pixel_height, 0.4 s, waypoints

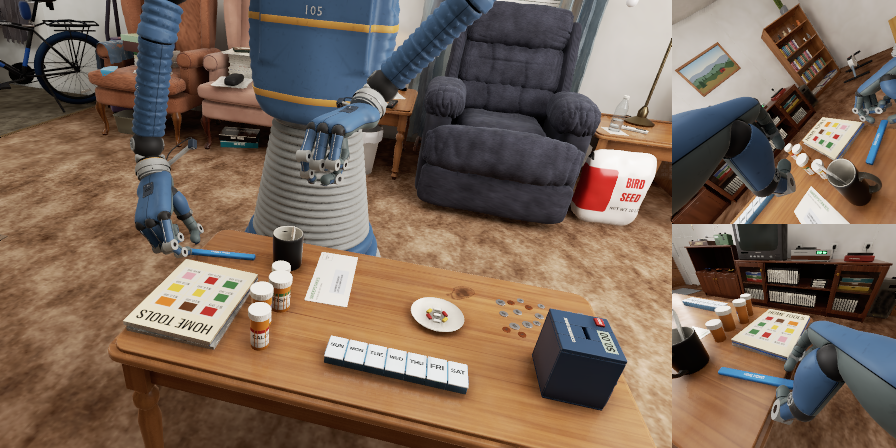R -332 654 1027, 51 86 -5, -9 0 -100, 19, tips 29 43 176, 31 107 178, 11 70 120, -18 65 107. L -6 422 985, -14 91 -38, 58 39 72, 12, tips 29 -48 176, 31 -102 179, 11 -70 119, -19 -64 106. Camera 671, 4 47 88, 100 -8 0

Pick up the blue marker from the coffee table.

R192252004500500500501t500500500i500500500m500500501r499500500 L318183248500500500499t500500500i500500500m500500500r500500500
